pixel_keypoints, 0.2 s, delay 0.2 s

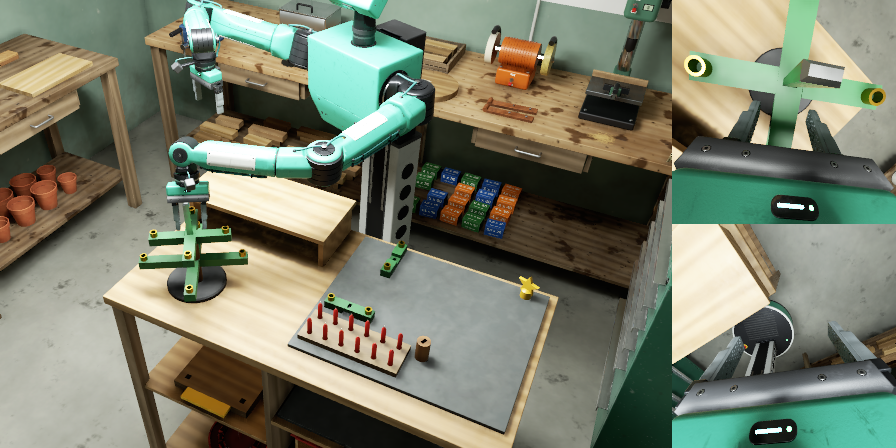R -406 -388 2081, -2 78 62, -68 -47 56, 110. L -401 3 1804, 1 94 34, -99 5 -11, 60. Base. Camera 1319, 2 -78 -62

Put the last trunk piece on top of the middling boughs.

R369266500385329500362307500 L349399479 B500500500
